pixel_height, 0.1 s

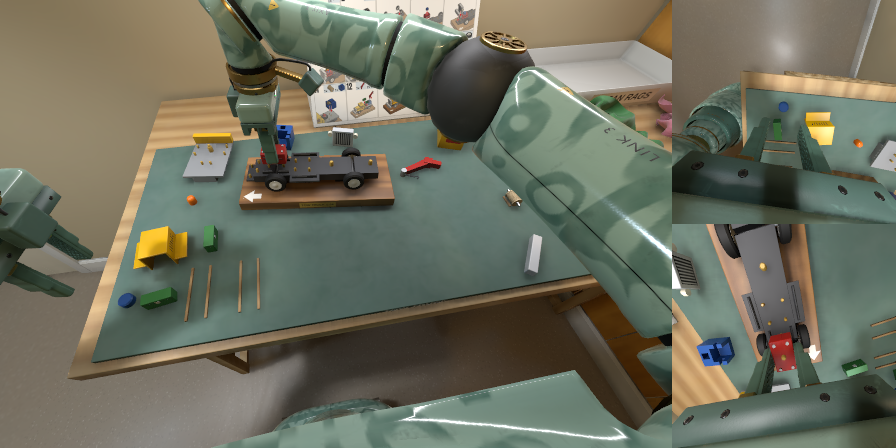R -115 331 397, 0 100 0, 4 0 -100, 27. L -332 311 148, 0 100 0, -4 0 100, 40. Base. Head -10 55. Camera 436, 0 82 57, 100 0 0

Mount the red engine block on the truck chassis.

R271149105500499500473 L068269125 B500500500
